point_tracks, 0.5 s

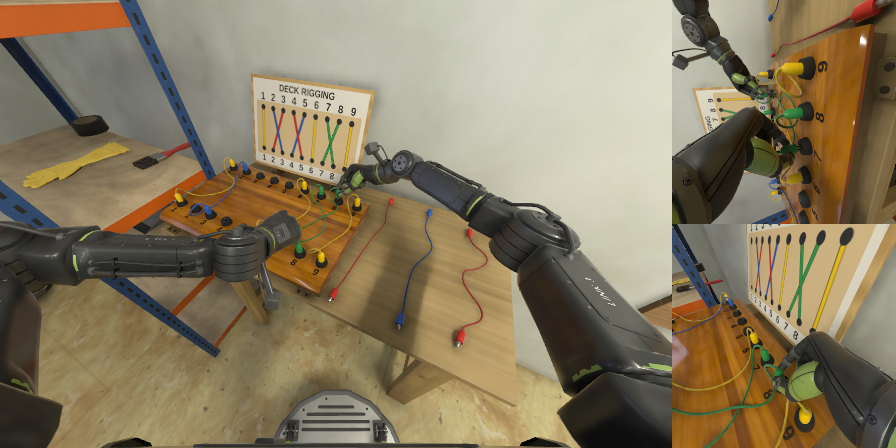R 13 -101 699, -66 62 42, -24 -70 67, 2, tips 17 35 124, 17 59 126, 7 45 63, -11 43 56, -22 42 51. L -147 31 572, -44 5 90, -81 40 -42, 1, tips 15 -36 124, 16 -60 125, 6 -45 63, -10 -43 56, -22 -42 51. Base. Head 0 46. Camera 525, 0 -70 -72
0: (366.8, 162.1, 0.648)
1: (340.1, 192.7, 0.692)
2: (338.4, 188.3, 0.707)
3: (0.017, 0.035, 0.124)
4: (0.017, 0.059, 0.126)
5: (0.007, 0.045, 0.063)
6: (-0.011, 0.043, 0.056)
7: (-0.022, 0.042, 0.051)
10: (289.1, 235.4, 0.464)
11: (273.4, 237.0, 0.567)
12: (281.2, 233.4, 0.576)
13: (0.015, -0.036, 0.124)
14: (0.016, -0.060, 0.125)
15: (0.006, -0.045, 0.063)
16: (-0.010, -0.043, 0.056)
17: (-0.022, -0.042, 0.051)
base: (0.000, 0.000, 0.000)
head: (-0.001, 0.800)

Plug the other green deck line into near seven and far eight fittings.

0: (367.5, 167.5, 0.646)
1: (339.7, 195.4, 0.699)
2: (339.0, 191.4, 0.713)
3: (0.019, 0.063, 0.111)
4: (0.022, 0.029, 0.111)
6: (-0.010, 0.043, 0.056)
10: (288.3, 238.1, 0.469)
11: (273.1, 239.2, 0.572)
12: (280.3, 235.9, 0.580)
13: (0.020, -0.064, 0.111)
14: (0.021, -0.031, 0.111)
16: (-0.010, -0.043, 0.055)
17: (-0.021, -0.041, 0.051)
